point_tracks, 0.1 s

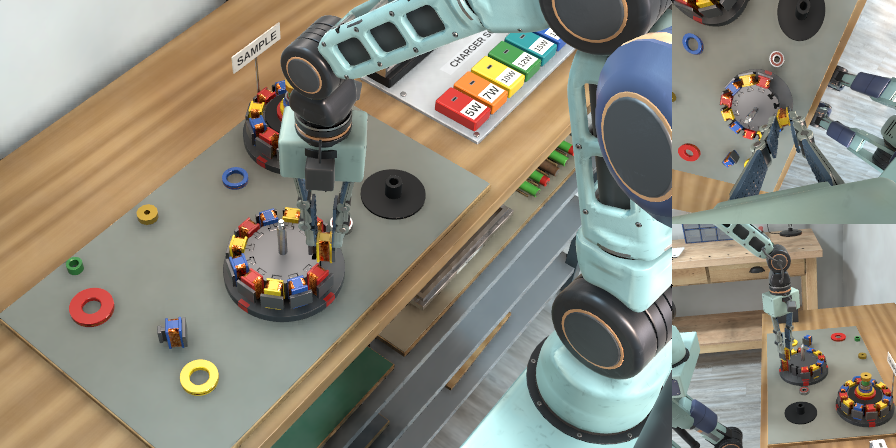R -14 7 1257, 0 64 77, 100 7 -6, 19. Base. Camera 1106, 0 -64 -77
0: (322.9, 162.6, 1.164)
1: (308.1, 227.3, 1.258)
2: (339.2, 229.5, 1.255)
base: (0.000, 0.000, 0.000)

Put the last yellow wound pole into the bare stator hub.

0: (327.3, 159.8, 1.174)
1: (319.9, 224.4, 1.267)
2: (335.5, 226.4, 1.265)
